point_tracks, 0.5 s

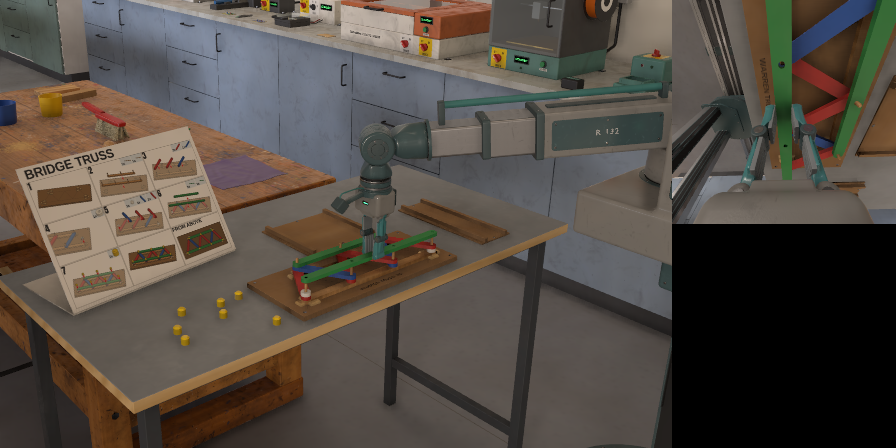R 78 52 1741, -1 92 39, -65 -30 70, 19. Base. Camera 790, 1 -92 -38
0: (374.0, 194.3, 1.695)
1: (378.8, 251.1, 1.727)
2: (366.1, 245.2, 1.754)
base: (0.000, 0.000, 0.000)

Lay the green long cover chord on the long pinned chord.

0: (373.5, 199.4, 1.699)
1: (375.1, 254.5, 1.738)
2: (368.6, 251.4, 1.752)
